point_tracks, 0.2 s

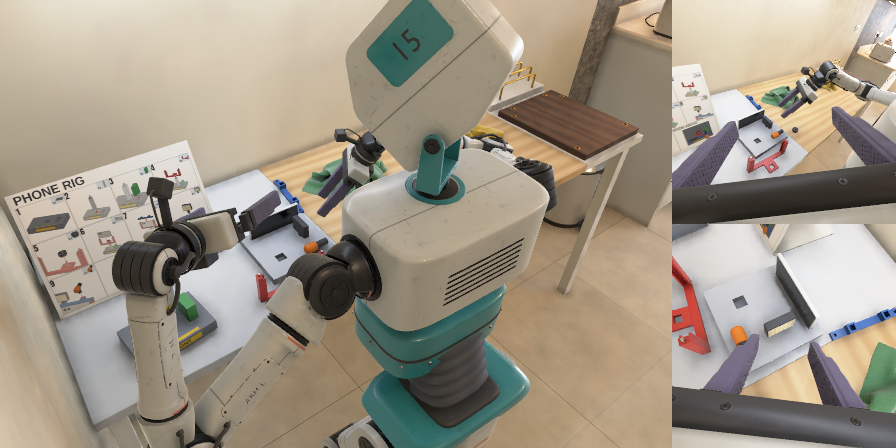R -32 -56 1362, -57 63 53, 0 -64 77, 67. L -165 -26 867, 24 -31 92, 93 -19 -31, 128. Base. Camera 954, 0 -77 -64
0: (349.4, 169.6, 1.299)
1: (322.2, 211.8, 1.329)
2: (322.8, 191.3, 1.395)
10: (200.3, 230.3, 0.757)
11: (275.3, 197.9, 0.844)
12: (197.2, 215.7, 0.890)
base: (0.000, 0.000, 0.000)

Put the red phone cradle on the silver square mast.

0: (349.3, 169.5, 1.299)
1: (322.2, 211.8, 1.329)
2: (322.7, 191.3, 1.395)
10: (200.5, 230.5, 0.756)
11: (275.4, 197.9, 0.844)
12: (197.1, 215.7, 0.890)
base: (0.000, 0.000, -0.119)
